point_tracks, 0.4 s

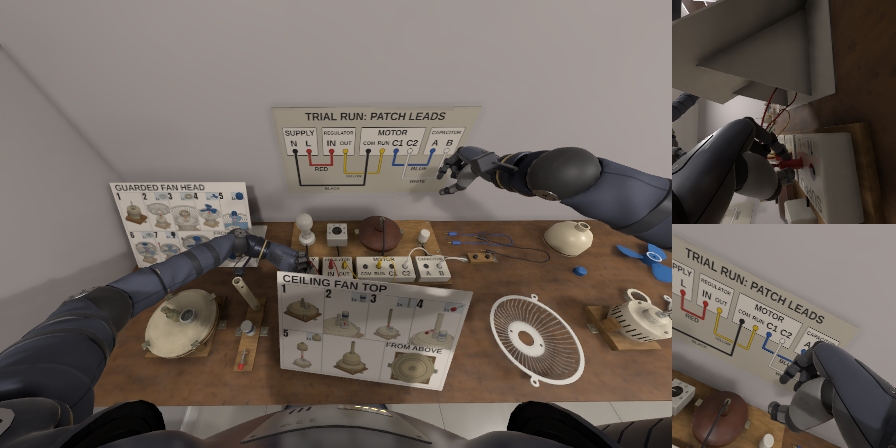R 251 -97 525, -26 36 89, 0 -93 38, 14, tips 15 26 125, 15 68 126, 6 43 74, -10 41 66, -22 39 59. L -94 128 734, 66 8 75, -63 -48 60, 0, tips 15 -40 123, 18 -62 126, 7 -45 62, -10 -43 56, -22 -42 51. Base. Head 0 50. Camera 714, 0 -64 -76
0: (486.3, 147.6, 0.417)
1: (443.4, 188.1, 0.518)
2: (440.8, 175.6, 0.531)
3: (0.015, 0.026, 0.125)
4: (0.015, 0.068, 0.126)
5: (0.006, 0.043, 0.074)
6: (-0.010, 0.041, 0.066)
7: (-0.022, 0.039, 0.059)
10: (275.0, 264.1, 0.644)
11: (304.7, 260.2, 0.740)
12: (308.1, 263.8, 0.728)
13: (0.015, -0.040, 0.123)
14: (0.018, -0.062, 0.126)
15: (0.007, -0.045, 0.062)
16: (-0.010, -0.043, 0.056)
17: (-0.022, -0.042, 0.051)
base: (0.000, 0.000, 0.000)
head: (0.001, 0.871)

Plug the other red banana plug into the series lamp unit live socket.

0: (486.0, 147.7, 0.418)
1: (443.2, 188.2, 0.519)
2: (440.6, 175.6, 0.532)
3: (0.015, 0.027, 0.125)
6: (-0.010, 0.040, 0.066)
10: (275.0, 264.4, 0.645)
11: (303.8, 259.6, 0.744)
12: (308.9, 265.0, 0.726)
13: (0.014, -0.029, 0.123)
14: (0.015, -0.070, 0.125)
15: (0.007, -0.045, 0.064)
16: (-0.010, -0.042, 0.058)
17: (-0.022, -0.041, 0.052)
head: (0.001, 0.870)
